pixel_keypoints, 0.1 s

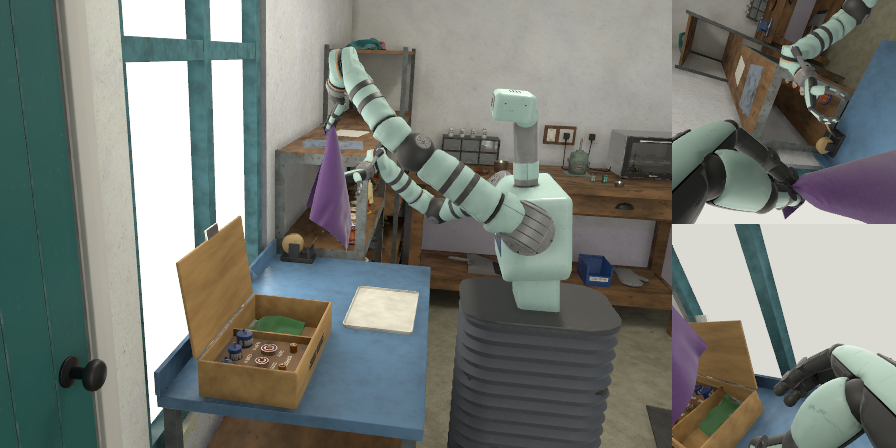R 42 -100 1856, -1 73 -68, -100 -3 -2, 39, tips 13 14 105, 18 65 106, 3 65 105. L -17 -261 1585, -39 86 33, -20 27 -94, 0, tips 10 -37 105, 19 -39 105, 2 -40 106. Base. Camera 758, 3 -96 -28

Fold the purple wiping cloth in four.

R512414500522452500502451500t500500500i500500500m500500500 L510293500t505478490i496515493m502509495 B500500500
